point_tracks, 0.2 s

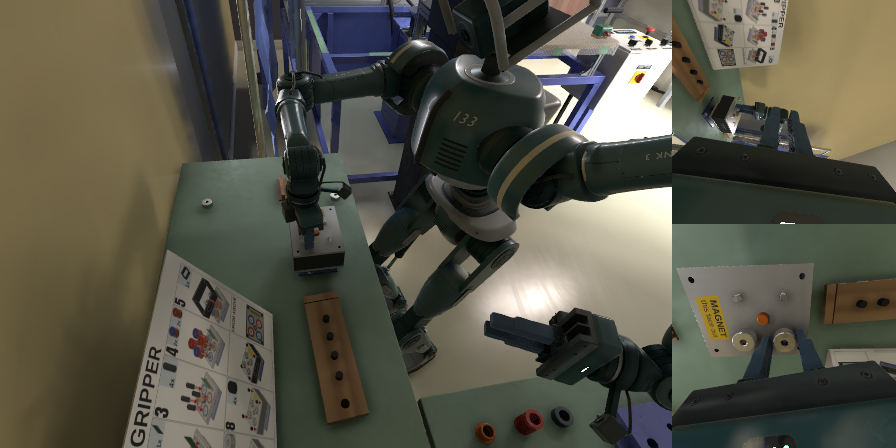R -69 30 789, -3 69 73, 37 68 -63, 34. L 219 139 466, -95 -25 18, 5 -69 -72, 13. Base. Camera 728, 4 -68 -73
0: (302.8, 197.6, 0.701)
1: (301.4, 228.1, 0.806)
2: (308.8, 244.8, 0.772)
10: (591.8, 353.6, 0.445)
11: (500.8, 319.4, 0.455)
12: (491.4, 330.9, 0.478)
base: (0.000, 0.000, 0.000)

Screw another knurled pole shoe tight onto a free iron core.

0: (302.8, 197.8, 0.701)
1: (303.2, 233.4, 0.795)
2: (306.8, 239.3, 0.783)
10: (591.8, 353.7, 0.445)
11: (500.8, 319.5, 0.455)
12: (491.4, 331.0, 0.478)
